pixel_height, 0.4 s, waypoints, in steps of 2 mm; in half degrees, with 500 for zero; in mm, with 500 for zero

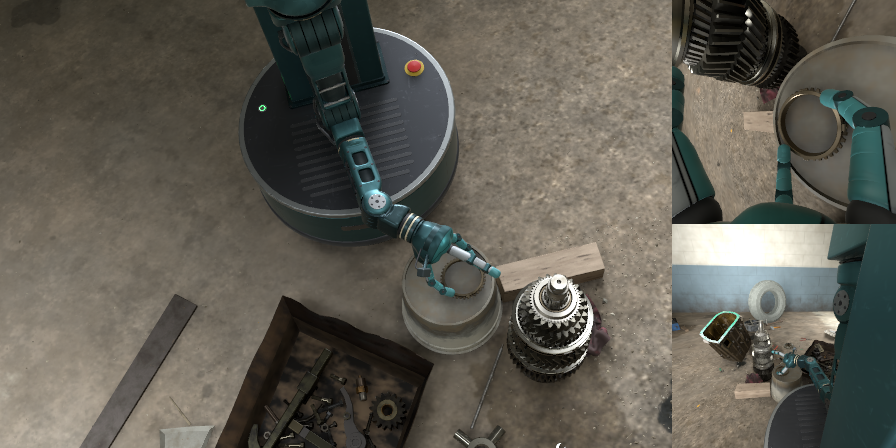R -13 1683 631, 60 71 -38, -60 71 37, 128, tips 0 -109 138, 47 27 155, -46 26 154. Camera 1909, -16 90 41, 98 18 0

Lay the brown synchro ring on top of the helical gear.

R466270118501500499486t500497498i480489498m519490497
